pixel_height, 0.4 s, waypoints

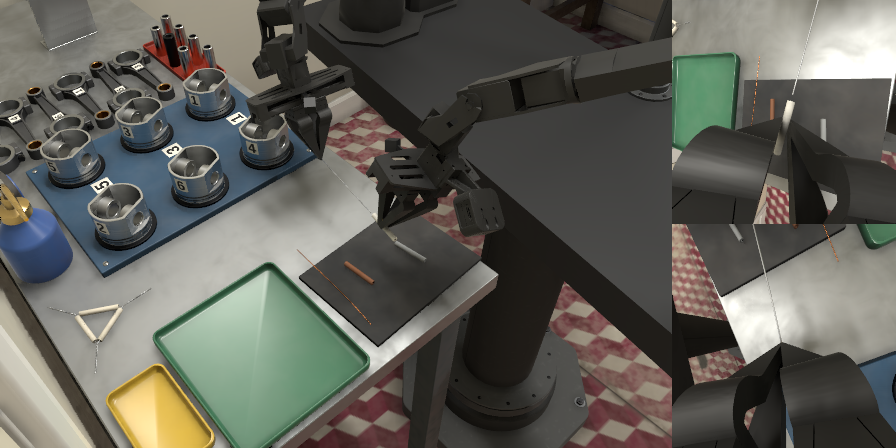R -49 584 702, 19 94 -28, -86 1 -52, 0. L 44 581 553, -46 89 -3, 77 42 48, 6. Camera 659, -3 72 69, 100 4 0

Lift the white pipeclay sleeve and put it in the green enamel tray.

R320154074 L386221078500500500495
